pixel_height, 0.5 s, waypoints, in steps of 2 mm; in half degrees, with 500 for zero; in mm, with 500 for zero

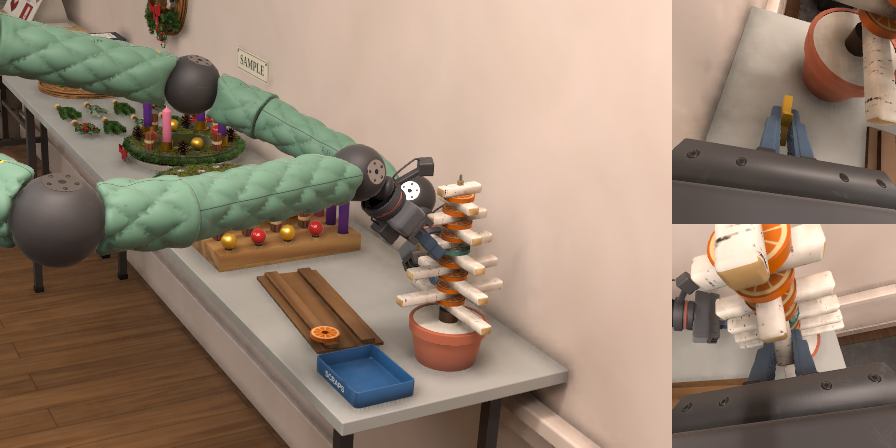R 187 679 1701, 63 70 33, 46 0 -89, 20. L 243 839 1855, 33 71 -63, -89 0 -46, 10. Camera 1628, 2 35 94, 100 -4 0

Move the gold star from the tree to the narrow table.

R431247474500500500480 L447302390500500500516
